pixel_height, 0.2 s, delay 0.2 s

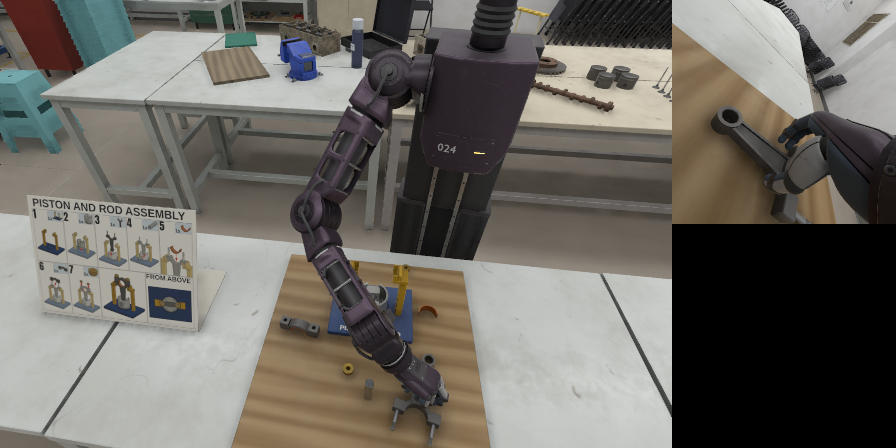R 170 752 307, 6 99 -10, 92 -10 -38, 43, tips 13 12 105, 20 68 105, 5 67 105, -8 34 55, -18 32 50. Base. Camera 789, 0 68 74, 100 0 0

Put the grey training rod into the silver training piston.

R419393030500500500497t500503500i500497500m500498500r500500500l499500500 B500500500
